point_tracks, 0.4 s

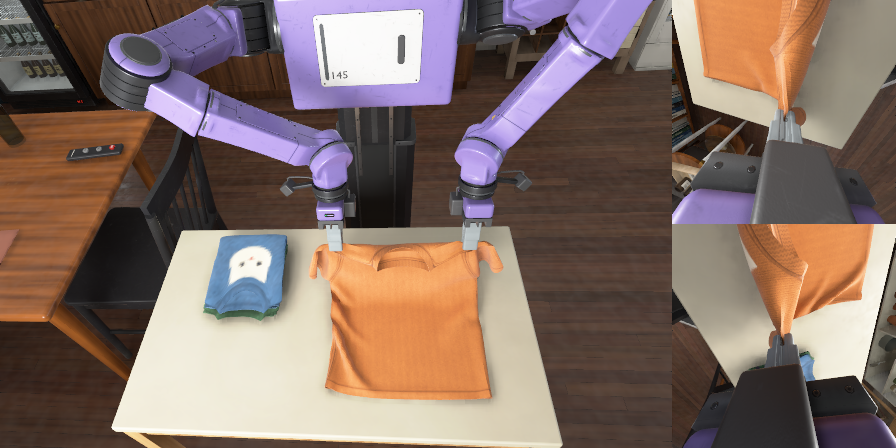R 0 41 938, 8 80 59, -8 60 -80, 4. L 273 37 909, 7 80 59, 7 -60 80, 4. Base. Camera 894, -9 -64 -76
0: (330.1, 194.6, 0.867)
1: (335.4, 238.9, 0.947)
2: (334.5, 246.0, 0.929)
10: (475.3, 191.4, 0.838)
11: (467.6, 237.4, 0.919)
12: (469.6, 244.7, 0.900)
base: (0.000, 0.000, 0.000)

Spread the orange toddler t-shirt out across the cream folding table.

0: (329.7, 194.7, 0.868)
1: (334.9, 239.3, 0.948)
2: (334.1, 245.6, 0.931)
10: (475.0, 191.3, 0.839)
11: (467.6, 237.7, 0.918)
12: (469.2, 243.9, 0.903)
base: (0.000, 0.000, -0.001)
